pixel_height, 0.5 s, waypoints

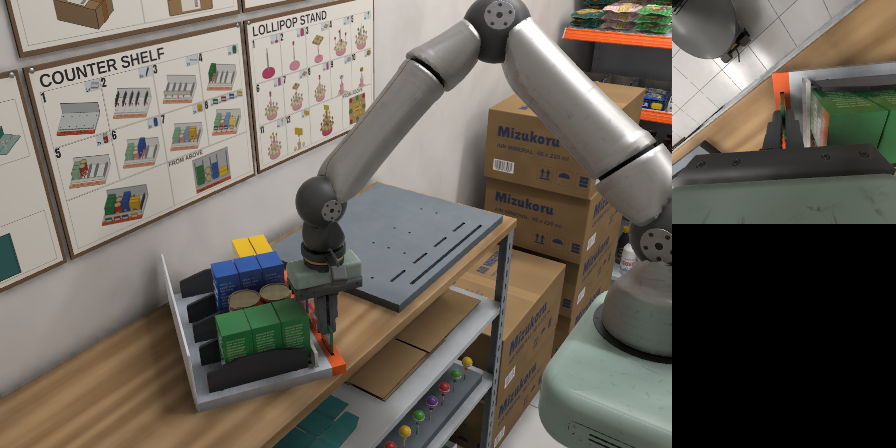R -35 623 860, 0 100 -1, -94 0 -35, 4. Base. Camera 688, -1 45 89, 100 3 0

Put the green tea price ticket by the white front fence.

R326332047500500500496 B500500500
